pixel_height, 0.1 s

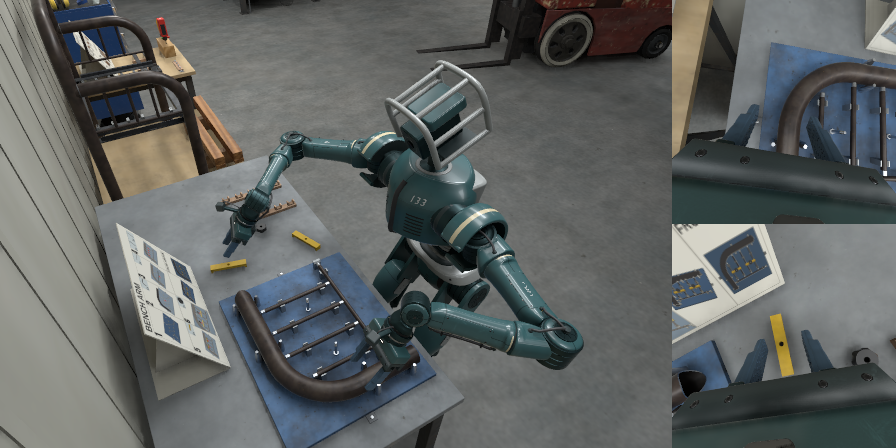R -362 1018 1030, -55 82 -12, -22 -1 98, 48. L 52 949 551, -52 83 -21, -40 -1 92, 68. Base. Camera 1100, -1 67 75, 100 1 0

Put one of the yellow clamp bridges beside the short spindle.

R227254059499496500500 L363370151 B500500500
